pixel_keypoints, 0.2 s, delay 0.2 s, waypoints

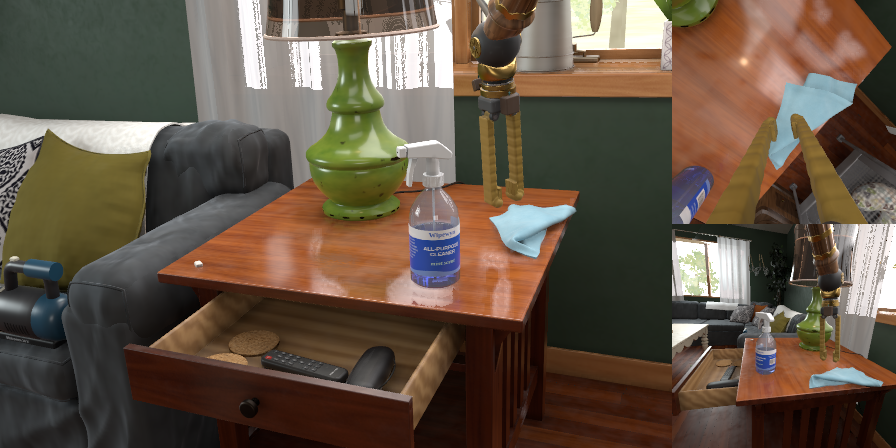R 357 -65 1532, 15 90 42, 90 -30 32, 29. Camera 1188, -7 -94 -33

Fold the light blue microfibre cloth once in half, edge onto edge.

R657371556647451552669447543
